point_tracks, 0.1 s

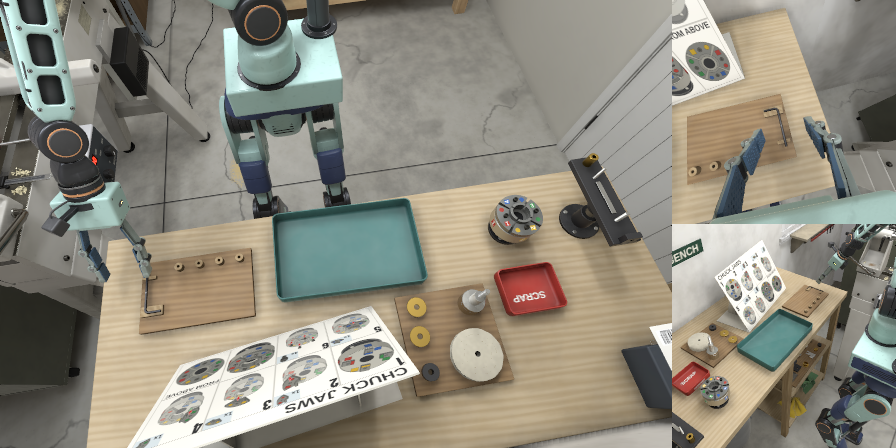R -429 91 734, 2 81 59, -99 11 -11, 70. Base. Camera 809, -2 -41 -91
0: (98.8, 219.6, 0.663)
1: (145.9, 265.4, 0.739)
2: (99.1, 270.7, 0.729)
base: (0.000, 0.000, 0.000)

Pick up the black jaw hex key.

0: (97.9, 220.5, 0.661)
1: (145.8, 265.5, 0.739)
2: (99.0, 271.0, 0.729)
